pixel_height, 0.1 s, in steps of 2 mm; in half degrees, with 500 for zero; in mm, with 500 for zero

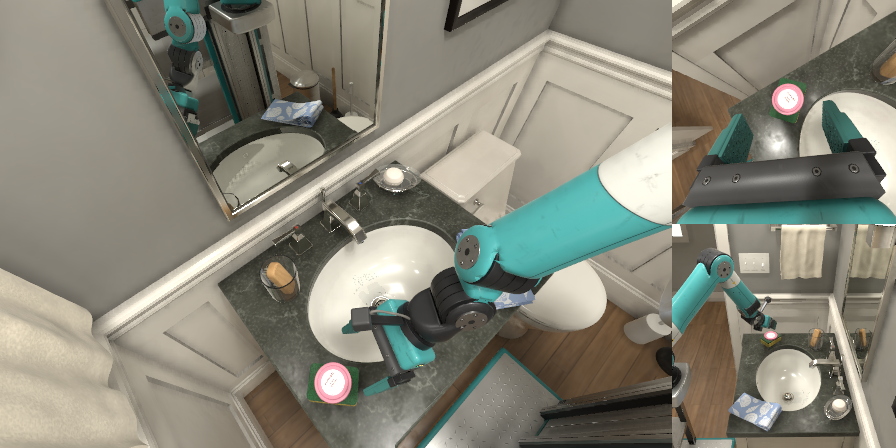R 24 545 118, -67 70 -23, -33 0 94, 86. Camera 1567, -3 82 57, 100 4 0

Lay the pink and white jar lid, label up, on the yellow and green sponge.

R368352517500500500500
